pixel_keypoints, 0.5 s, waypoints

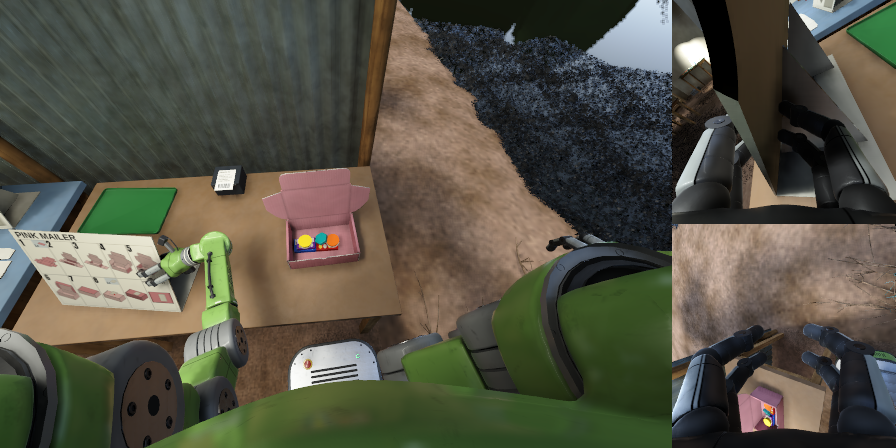R 541 86 568, 11 4 99, 12 99 -5, 43, tips 18 -30 146, 18 30 147, -18 30 147, -18 -29 147. L -580 150 744, -92 34 19, 1 -48 88, 1, tips 19 1 144, 18 -16 145, -18 -17 145, -18 -1 143. Base. Camera 854, 0 -52 -85

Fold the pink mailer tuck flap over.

R777563499722530500726575499t500500500i500501500m500500500r500499499 L348570519317565513306579482t500516501i500490501m500491501r500520503 B500500500
